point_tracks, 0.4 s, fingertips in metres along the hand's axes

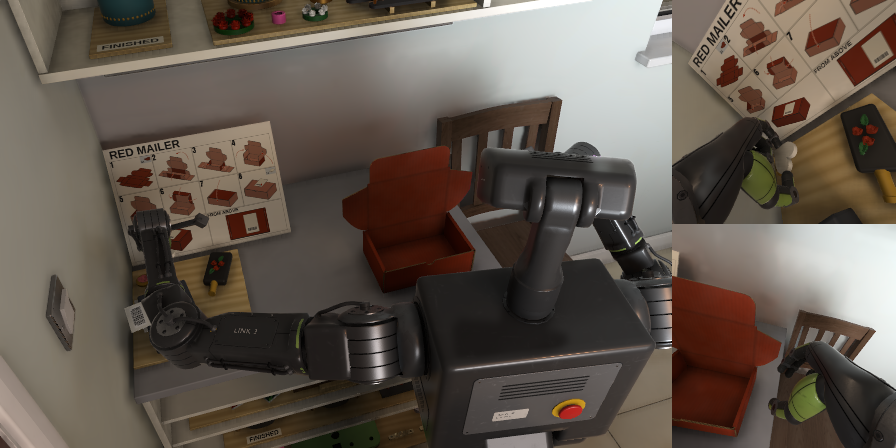R 379 -72 1283, -39 66 65, -10 -73 68, 40, tips 15 20 124, 24 74 125, 6 74 125, -10 40 66, -22 39 60. L -411 86 1319, -7 77 64, 38 61 -69, 22, tips 16 -21 106, 17 -72 108, 6 -45 64, -10 -41 57, -22 -41 52. Base. Camera 1794, -3 -75 -66
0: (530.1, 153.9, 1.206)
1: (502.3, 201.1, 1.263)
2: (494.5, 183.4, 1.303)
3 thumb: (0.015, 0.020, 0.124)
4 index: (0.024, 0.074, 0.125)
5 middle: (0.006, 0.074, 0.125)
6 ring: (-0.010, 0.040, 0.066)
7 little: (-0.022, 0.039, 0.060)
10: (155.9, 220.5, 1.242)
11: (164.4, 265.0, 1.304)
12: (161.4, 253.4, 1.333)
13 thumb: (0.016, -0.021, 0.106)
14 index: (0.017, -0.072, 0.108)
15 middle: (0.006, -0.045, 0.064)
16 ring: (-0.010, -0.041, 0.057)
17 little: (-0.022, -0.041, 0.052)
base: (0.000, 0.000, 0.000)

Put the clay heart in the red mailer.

0: (530.2, 153.9, 1.205)
1: (502.4, 201.1, 1.263)
2: (494.6, 183.4, 1.303)
3 thumb: (0.015, 0.020, 0.125)
5 middle: (0.006, 0.074, 0.126)
6 ring: (-0.010, 0.040, 0.067)
7 little: (-0.021, 0.039, 0.059)
10: (172.9, 211.1, 1.229)
11: (180.1, 254.4, 1.296)
12: (178.0, 247.0, 1.315)
13 thumb: (0.016, -0.024, 0.105)
14 index: (0.017, -0.068, 0.107)
16 ring: (-0.010, -0.041, 0.058)
17 little: (-0.021, -0.041, 0.052)
